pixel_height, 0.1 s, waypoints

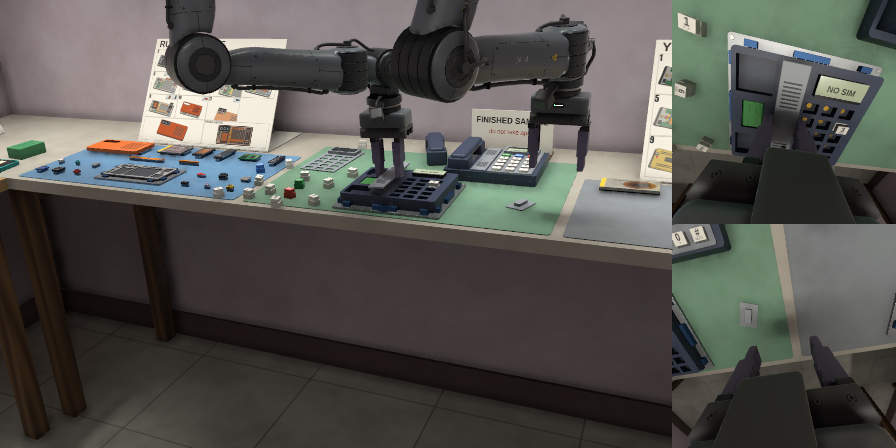R 374 393 1213, 0 100 1, 91 0 -42, 71. L 84 442 1368, 4 100 -2, 91 -5 -40, 31. Base. Camera 494, -2 38 93, 100 6 0

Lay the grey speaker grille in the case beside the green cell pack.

R555160101 L389170050500500500496 B500500500
